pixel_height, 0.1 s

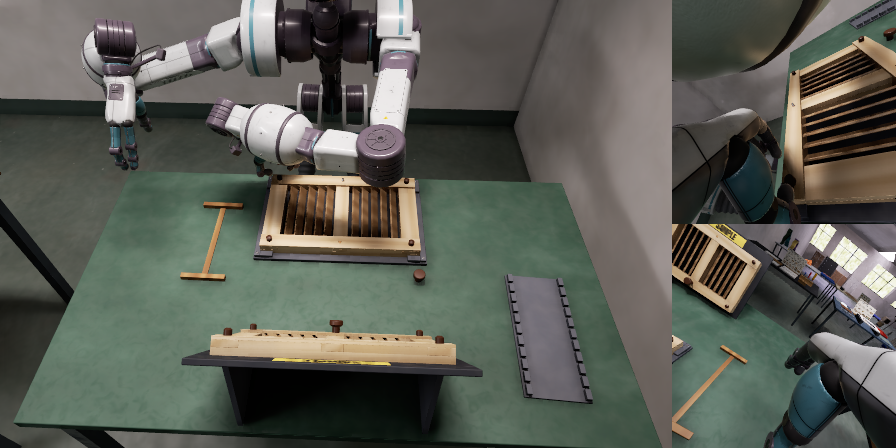R -502 776 921, 0 100 0, -4 0 -100, 119, tips 21 -14 152, 30 130 154, 6 130 155. L -173 988 1043, 4 100 1, -95 4 -32, 26, tips 24 -26 133, 25 -91 135, 9 -54 93. Base. Camera 1055, 0 76 65, 100 0 0

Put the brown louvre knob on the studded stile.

R138143279t500500500i500500500m500500500 L286169097500479500501t500500500i500500500m500500500 B500500500
